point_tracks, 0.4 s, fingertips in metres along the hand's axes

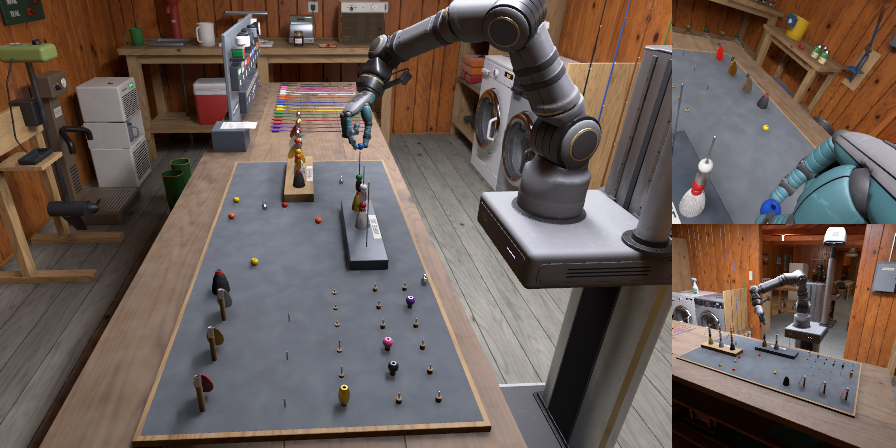R 52 -178 1069, 15 97 20, -88 22 -42, 5, tips 13 26 105, 13 51 105, 5 37 60. Base. Camera 535, 0 -89 -46
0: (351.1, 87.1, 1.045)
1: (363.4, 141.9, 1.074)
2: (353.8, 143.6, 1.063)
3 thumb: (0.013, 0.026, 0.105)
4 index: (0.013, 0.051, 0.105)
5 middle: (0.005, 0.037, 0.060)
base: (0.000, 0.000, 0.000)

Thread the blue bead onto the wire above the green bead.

0: (350.7, 91.7, 1.049)
1: (362.0, 146.3, 1.078)
2: (354.3, 147.7, 1.069)
3 thumb: (0.013, 0.029, 0.104)
4 index: (0.013, 0.048, 0.104)
